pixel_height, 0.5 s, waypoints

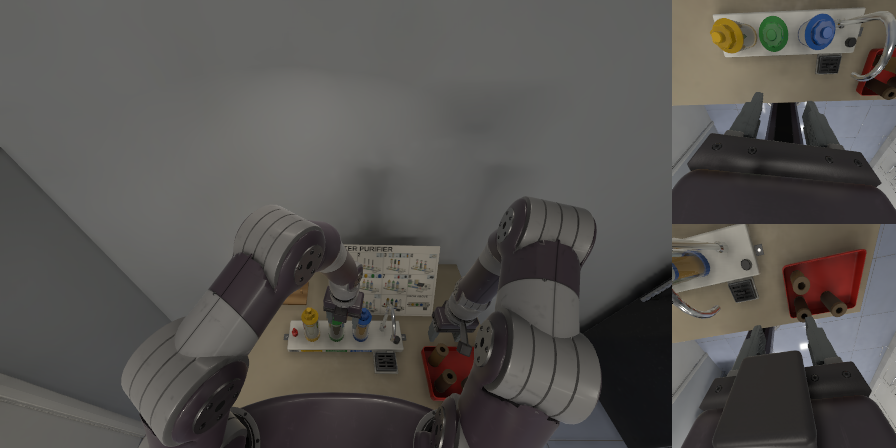R 305 745 307, 0 100 0, 100 0 0, 59. L 19 699 330, 0 100 -1, 98 0 -22, 57. Base. Camera 1018, 0 70 71, 100 0 0

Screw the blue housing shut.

done
